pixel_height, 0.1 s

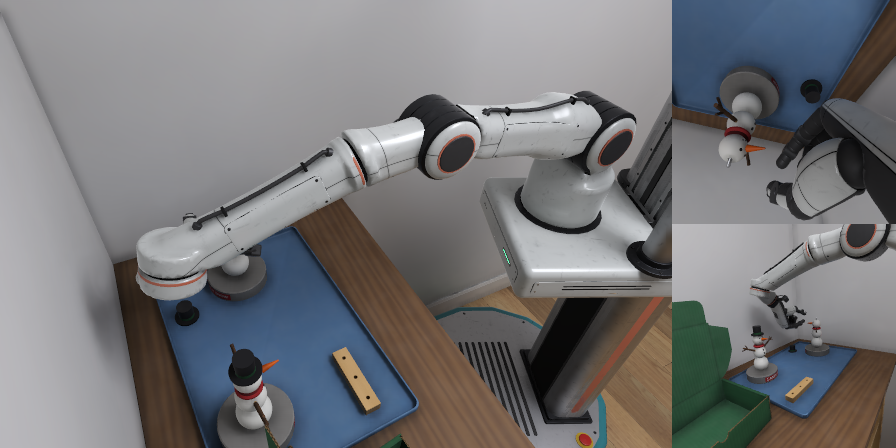R -274 620 662, -21 11 97, -22 96 -15, 8, tips 21 45 176, 23 88 178, 8 62 105, -14 57 94, -30 55 85. Base. Camera 814, 1 67 74, 100 -1 0

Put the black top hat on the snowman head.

R185229198501500500499t500500500i500500500m501500500r500500500l500500500 B500500500
